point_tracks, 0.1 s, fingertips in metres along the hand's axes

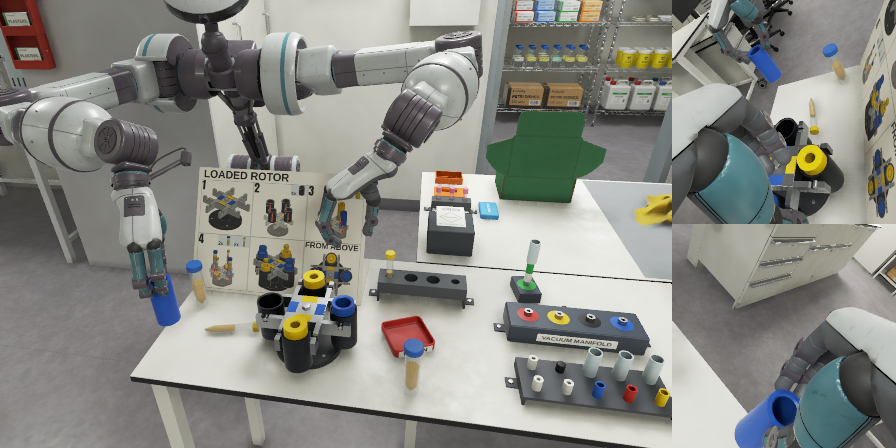R -328 100 855, 3 87 49, 21 48 -85, 36, tips 21 30 153, 30 87 155, 6 86 154. L 29 14 930, 3 87 49, 94 -19 27, 51, tips 22 -22 153, 30 -93 154, 5 -93 155. Base. Camera 698, -3 -87 -50
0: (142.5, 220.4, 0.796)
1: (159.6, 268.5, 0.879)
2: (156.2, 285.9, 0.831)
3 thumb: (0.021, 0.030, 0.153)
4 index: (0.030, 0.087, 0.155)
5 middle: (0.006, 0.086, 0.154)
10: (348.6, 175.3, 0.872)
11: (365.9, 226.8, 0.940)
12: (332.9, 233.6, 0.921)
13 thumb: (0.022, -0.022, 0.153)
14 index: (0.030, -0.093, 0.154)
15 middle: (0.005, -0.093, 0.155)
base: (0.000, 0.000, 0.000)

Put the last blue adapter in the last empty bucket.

0: (165.5, 203.4, 0.789)
1: (179.9, 255.7, 0.865)
2: (179.0, 267.8, 0.830)
3 thumb: (0.023, 0.051, 0.148)
4 index: (0.029, 0.073, 0.152)
5 middle: (0.006, 0.080, 0.152)
10: (348.9, 175.7, 0.871)
11: (366.2, 227.2, 0.940)
12: (333.1, 234.0, 0.921)
15 middle: (0.006, -0.093, 0.155)
